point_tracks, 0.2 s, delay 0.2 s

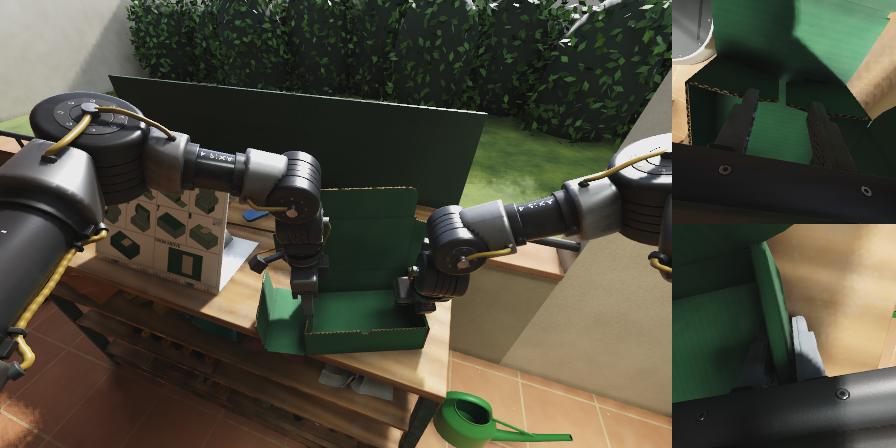R 173 176 677, -1 44 90, 100 -5 4, 17. L -58 158 618, 1 77 63, -6 -63 77, 44. Base. Head 3 39. Camera 1455, 0 -78 -63
0: (424.4, 285.8, 0.569)
1: (401.8, 299.2, 0.676)
2: (417.3, 298.2, 0.678)
10: (303.4, 257.9, 0.542)
11: (307.8, 285.3, 0.643)
12: (307.3, 310.6, 0.593)
base: (0.000, 0.000, 0.000)
head: (0.050, 0.680)

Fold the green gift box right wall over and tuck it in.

0: (419.5, 291.8, 0.583)
1: (403.7, 303.9, 0.691)
2: (419.0, 301.8, 0.690)
10: (303.3, 261.8, 0.549)
11: (307.4, 288.4, 0.650)
12: (306.9, 314.0, 0.599)
head: (0.048, 0.680)
